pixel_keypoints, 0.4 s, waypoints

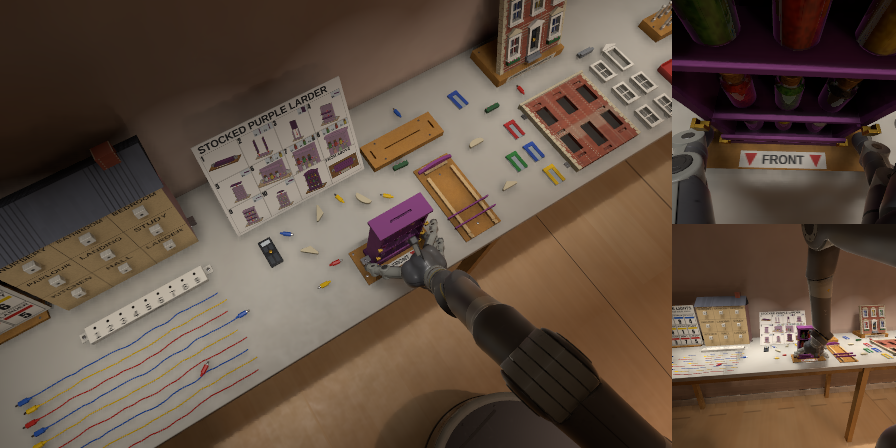R 171 76 1326, -35 -28 90, 86 -47 19, 152, tips 0 -90 176, 30 117 163, 0 87 178, -30 117 163. Base. Camera 1300, 0 -39 -92

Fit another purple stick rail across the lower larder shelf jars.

R588568491t500500500i500507495m500500500r500507495 B500500500
